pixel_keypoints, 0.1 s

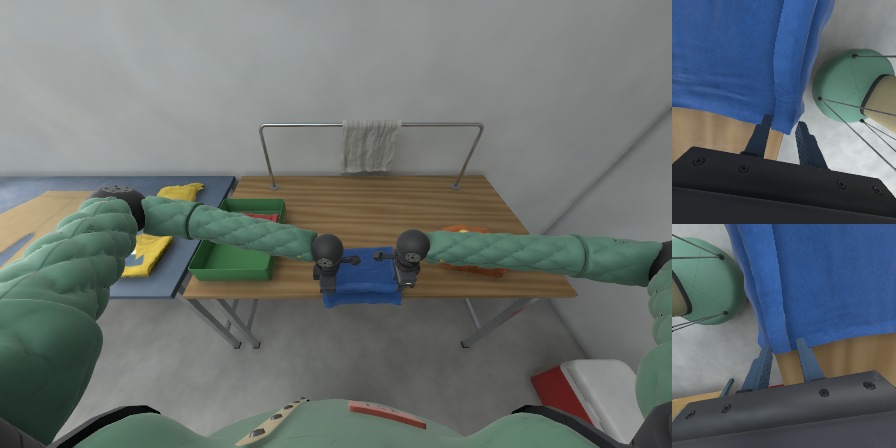R 207 201 756, -1 69 73, -1 -73 69, 34. L -23 212 747, 0 69 73, 1 73 -69, 34. Base. Head 0 46. Camera 730, 0 -69 -72

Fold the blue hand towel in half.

R567557502561595506558577497 L491562504492602507492583498 B500500500
